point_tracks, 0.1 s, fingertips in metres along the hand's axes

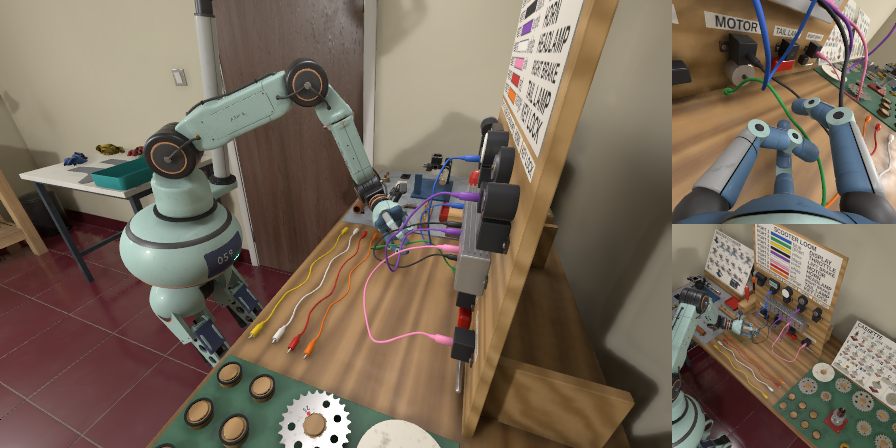R 176 48 741, 31 62 -72, -94 31 -14, 28, tips 0 28 103, 16 9 147, -16 9 147. Base. Camera 1305, -4 -88 -48
0: (385.9, 213.4, 0.828)
1: (415.6, 239.5, 0.745)
2: (398.0, 245.6, 0.738)
3 thumb: (0.000, 0.028, 0.103)
4 index: (0.016, 0.009, 0.147)
5 middle: (-0.016, 0.009, 0.147)
base: (0.000, 0.000, 0.000)

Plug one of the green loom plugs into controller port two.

0: (386.2, 213.1, 0.830)
1: (416.0, 239.0, 0.746)
2: (398.3, 245.2, 0.740)
4 index: (0.016, 0.010, 0.147)
